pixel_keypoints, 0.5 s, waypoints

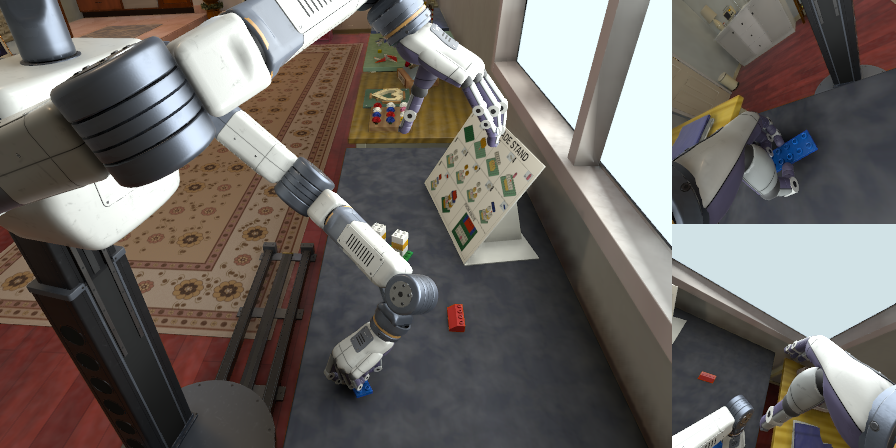R 153 -131 604, 6 82 57, 95 13 -28, 96, tips 15 -12 123, 21 106 124, 4 106 125, -13 107 122, -28 104 102. L 35 295 845, 6 82 57, 94 -23 24, 17, tips 17 -23 107, 17 -65 108, 6 -44 63, -10 -41 57, -22 -41 52. Base. Camera 734, -6 -82 -57

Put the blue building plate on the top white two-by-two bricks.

R619217502568352501654361501 L529575608535634601526640603t500498498i501505498m500500500r499499500l500499499 B500500500
